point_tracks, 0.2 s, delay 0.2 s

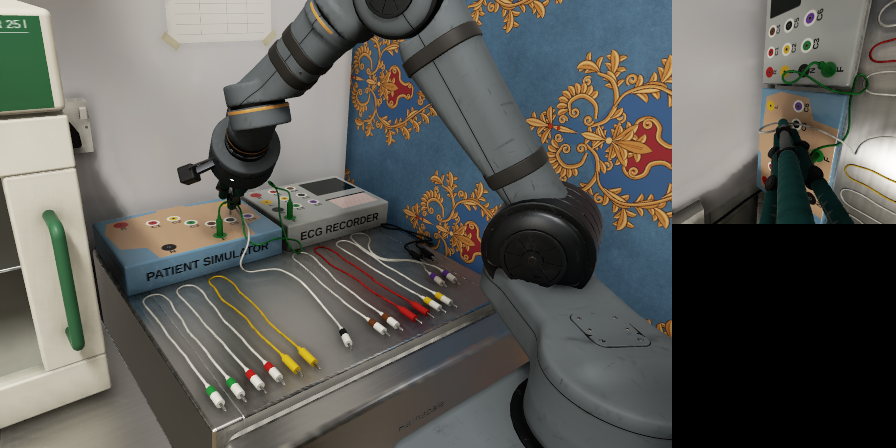R -187 -49 923, -30 35 89, 91 38 16, 13. Camera 451, 5 -91 -41
0: (238.9, 165.4, 0.816)
1: (221.5, 191.9, 0.920)
2: (238.8, 198.9, 0.925)

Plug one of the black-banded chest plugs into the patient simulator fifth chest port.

0: (239.2, 173.9, 0.820)
1: (224.7, 199.7, 0.926)
2: (235.2, 204.1, 0.929)
